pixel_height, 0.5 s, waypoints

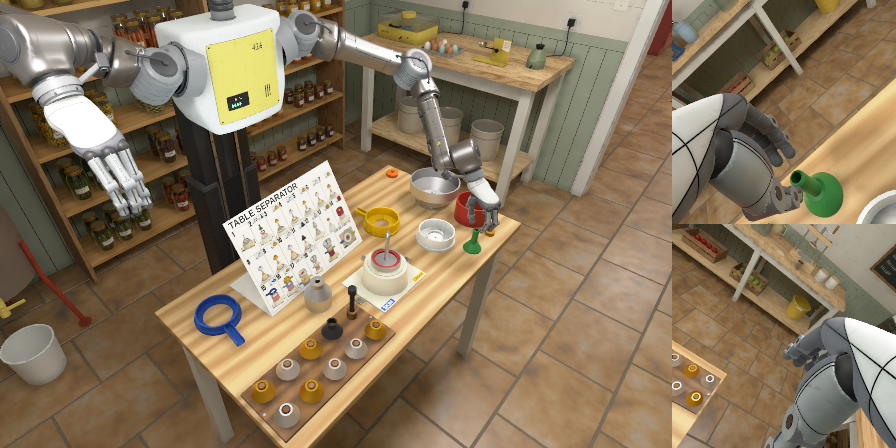R -348 391 582, 0 100 0, 72 0 -69, 104, tips 9 -10 133, 25 112 135, 7 113 135, -11 113 131. L 444 879 1081, 0 100 0, -60 0 80, 30, tips 15 -28 134, 26 -74 135, 7 -74 135, -11 -44 72. Base. Camera 971, -1 63 78, 100 1 0

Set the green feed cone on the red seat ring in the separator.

L475230064500502500499t500500500i500501500m500501500r500500500 B500500500
